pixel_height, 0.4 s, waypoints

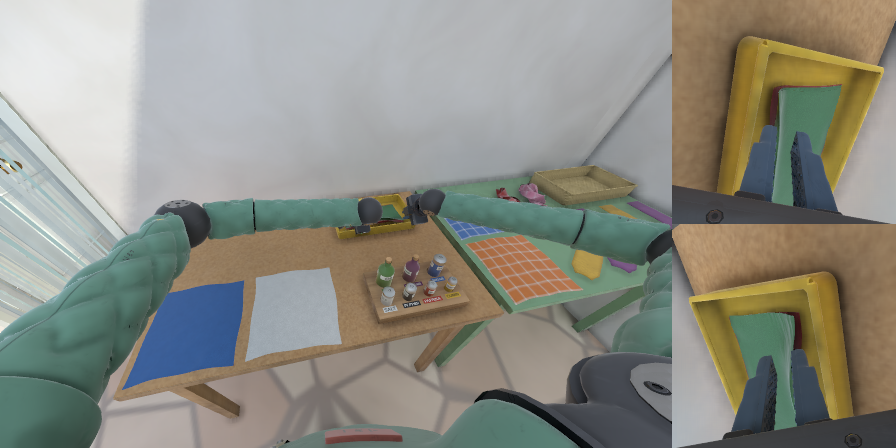R 293 611 722, -13 78 62, 16 63 -76, 14. L 75 613 675, -13 78 61, -16 -63 76, 14. Base. Head -12 42. Camera 695, 0 68 74, 100 0 0

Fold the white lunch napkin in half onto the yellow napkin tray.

R407202143 L354210142 B500500500
